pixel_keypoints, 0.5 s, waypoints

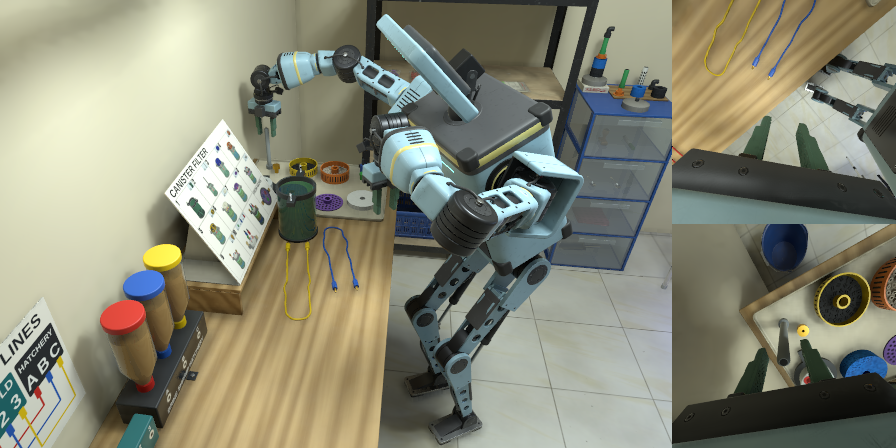R -256 -341 1915, 1 82 58, 93 21 -31, 46. L 121 -43 1279, 0 82 58, 88 -27 38, 36. Base. Camera 977, 0 -82 -57

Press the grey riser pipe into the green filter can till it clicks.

R428318502428363499433365505 L550409500 B500500500
